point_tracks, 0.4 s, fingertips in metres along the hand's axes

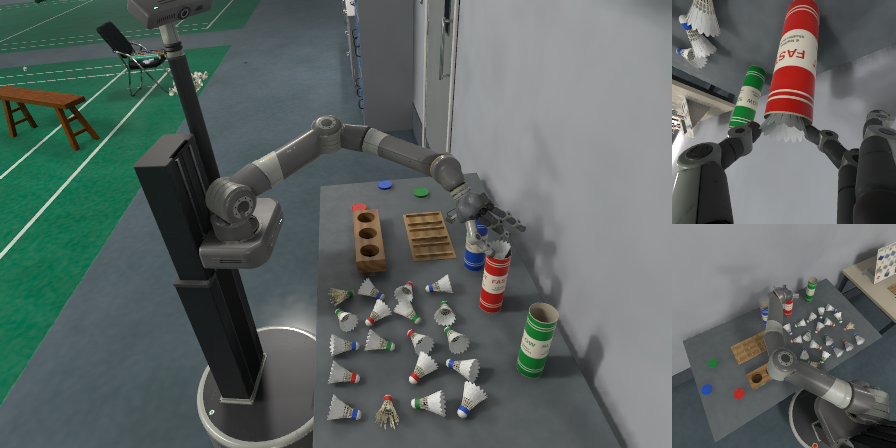R 477 62 1332, 53 84 -13, 72 -36 59, 56, tips 0 -43 176, 30 112 168, 0 36 178, -30 106 171. Base. Camera 1133, -9 -80 -59
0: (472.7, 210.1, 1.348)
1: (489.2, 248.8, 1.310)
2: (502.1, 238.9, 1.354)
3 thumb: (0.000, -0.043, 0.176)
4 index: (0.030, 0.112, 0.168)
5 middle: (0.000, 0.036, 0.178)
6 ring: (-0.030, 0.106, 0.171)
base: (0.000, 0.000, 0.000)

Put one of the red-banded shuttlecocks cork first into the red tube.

0: (473.3, 209.8, 1.350)
1: (490.9, 247.5, 1.317)
2: (501.3, 239.6, 1.353)
3 thumb: (0.000, -0.038, 0.175)
4 index: (0.030, 0.114, 0.166)
5 middle: (0.000, 0.030, 0.177)
